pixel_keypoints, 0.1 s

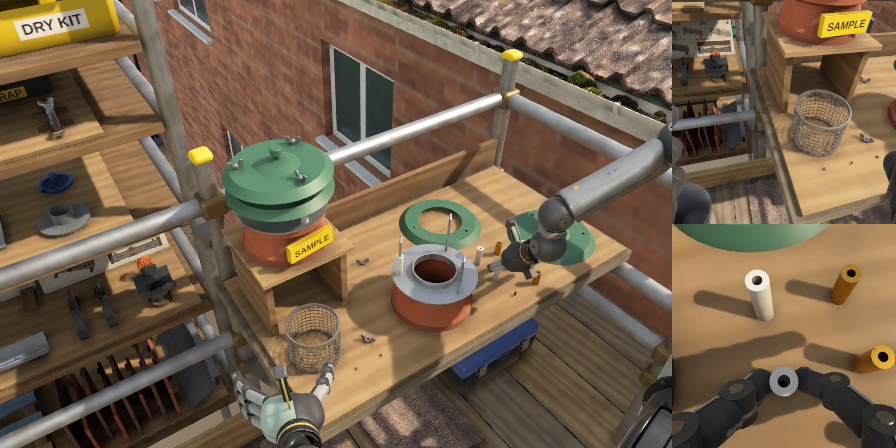R 434 108 1399, -16 26 95, 93 -30 24, 11, tips 0 -15 144, 23 90 139, 0 13 146, -23 90 139. L -85 257 873, -21 -24 95, 97 -18 17, 126, tips 0 76 145, 23 -74 147, 0 -74 147, -23 -74 147. Base. Camera 1052, -4 -77 -63

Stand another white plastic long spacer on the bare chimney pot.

R686535489659552491666549489t500509496i500500500m500484493r500500500 L458797500491716500404747500 B500500500
